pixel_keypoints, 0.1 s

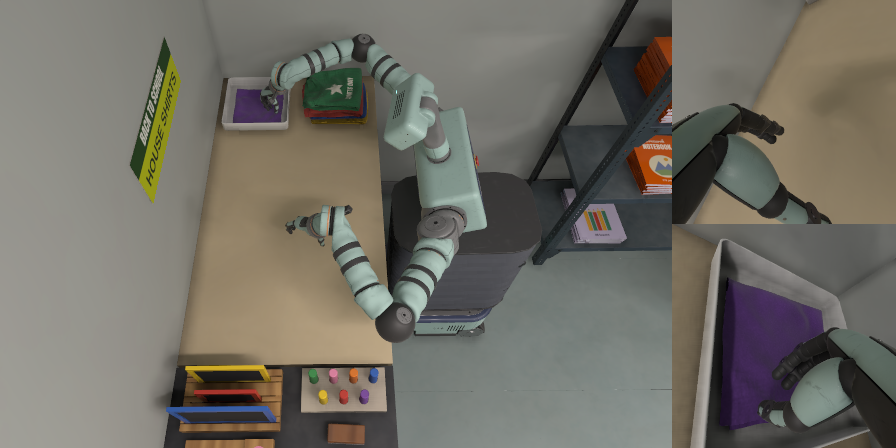R -228 -413 1745, 11 59 80, -76 -47 45, 23, tips 13 22 104, 18 58 105, 3 57 105. L -82 35 1382, 3 52 85, 87 41 -28, 81, tips 13 10 103, 18 -89 104, 3 -90 105. Base. Camera 2129, -1 -52 -86

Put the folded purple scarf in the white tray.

R427281500442327495432319500t500499500i500500500m500500500 L467483500484527501457507499t500500500i500500501m500501500 B500500500
